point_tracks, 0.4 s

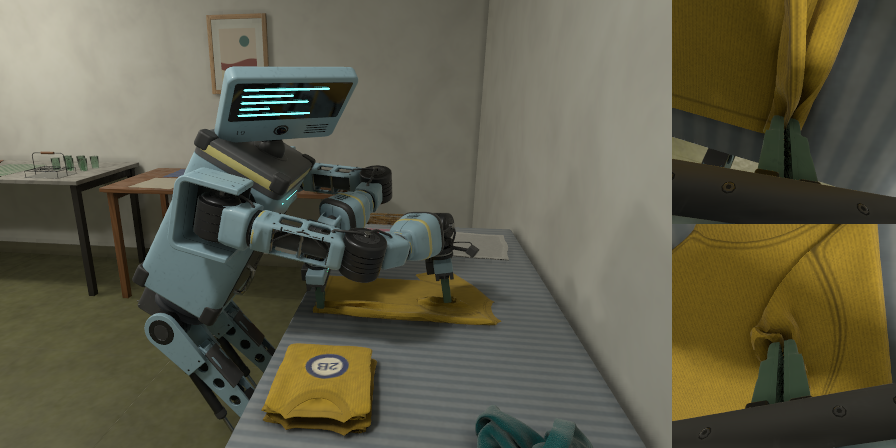R 307 202 1323, 18 95 25, -15 28 -95, 3. L -41 215 1308, 4 90 44, -15 44 -89, 3. Base. Camera 1388, -1 -96 -29
0: (440.5, 255.6, 1.293)
1: (445.8, 294.3, 1.334)
2: (446.3, 297.9, 1.312)
10: (317.5, 263.8, 1.255)
11: (319.1, 304.1, 1.297)
12: (320.7, 299.1, 1.318)
base: (0.000, 0.000, 0.000)

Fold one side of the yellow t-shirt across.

0: (440.3, 255.4, 1.295)
1: (445.6, 294.2, 1.335)
2: (446.1, 297.4, 1.316)
10: (318.0, 262.9, 1.261)
11: (319.3, 303.6, 1.301)
12: (320.8, 298.9, 1.322)
